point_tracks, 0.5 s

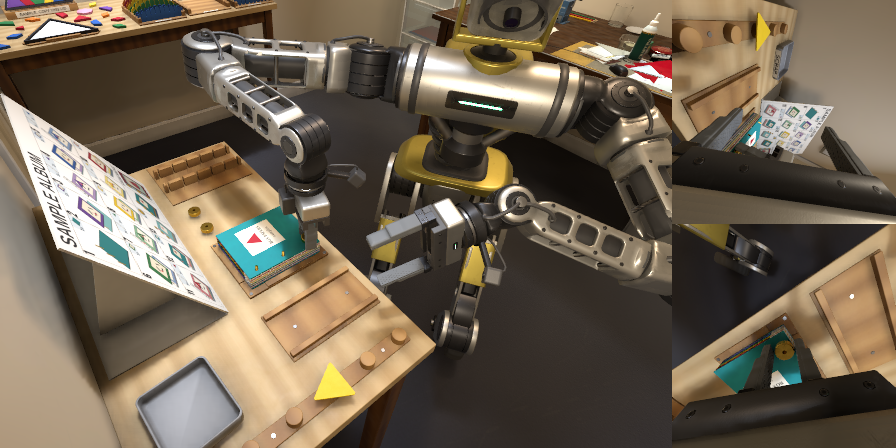R -53 22 728, -3 71 70, 33 67 -66, 30. L 68 55 581, -92 39 -3, -21 -55 -81, 110. Base. Camera 582, 4 -71 -70
0: (305.3, 184.4, 0.644)
1: (302.9, 225.6, 0.744)
2: (310.6, 244.3, 0.711)
10: (454.4, 228.8, 0.585)
11: (375.3, 237.2, 0.528)
12: (385.1, 279.2, 0.633)
base: (0.000, 0.000, 0.000)

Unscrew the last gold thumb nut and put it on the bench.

0: (305.9, 184.4, 0.643)
1: (314.1, 226.7, 0.743)
2: (298.9, 243.2, 0.712)
10: (454.4, 228.6, 0.584)
11: (375.2, 236.9, 0.528)
12: (385.0, 279.1, 0.633)
